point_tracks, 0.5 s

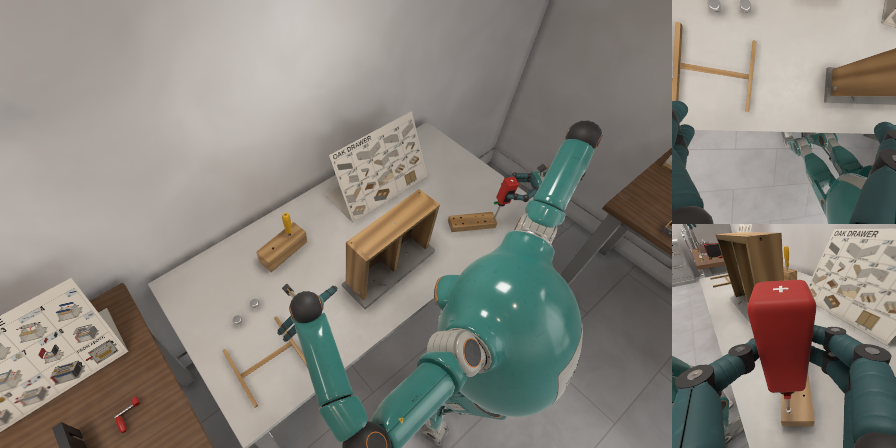R 628 -121 1568, -95 28 14, -14 -79 60, 35, tips 0 -26 145, 12 26 146, -12 26 146. L -73 239 1166, -4 24 97, 74 -64 19, 126, tips 0 92 135, 12 -91 136, -12 -91 136. Base. Camera 1403, -2 -60 -80
0: (540.7, 180.2, 1.551)
1: (510.1, 195.5, 1.552)
2: (504.4, 184.3, 1.585)
3: (0.000, -0.026, 0.145)
4: (0.012, 0.026, 0.146)
5: (-0.012, 0.026, 0.146)
10: (306.7, 309.1, 1.050)
11: (328.1, 293.1, 1.180)
12: (287.5, 329.9, 1.153)
13: (0.000, 0.092, 0.135)
14: (0.012, -0.091, 0.136)
15: (-0.012, -0.091, 0.136)
base: (0.000, 0.000, 0.000)

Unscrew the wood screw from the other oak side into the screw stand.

0: (548.0, 172.0, 1.519)
1: (515.9, 186.1, 1.525)
2: (511.6, 177.8, 1.549)
3: (0.000, 0.017, 0.119)
4: (0.012, -0.010, 0.131)
5: (-0.012, -0.010, 0.129)
10: (306.7, 309.2, 1.050)
11: (328.1, 293.2, 1.180)
12: (287.5, 329.9, 1.152)
14: (0.012, -0.090, 0.136)
15: (-0.012, -0.090, 0.135)
